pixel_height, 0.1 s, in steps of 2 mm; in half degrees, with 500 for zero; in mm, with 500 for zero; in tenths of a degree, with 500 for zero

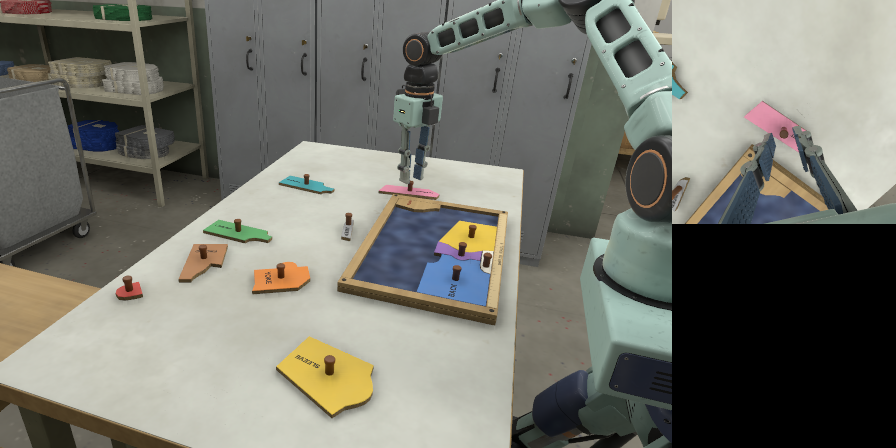R 190 428 1132, 0 100 1, 81 -1 59, 32. Base. Camera 1335, 1 45 89, 100 -2 0

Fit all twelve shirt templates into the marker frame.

R411177446 B500500500
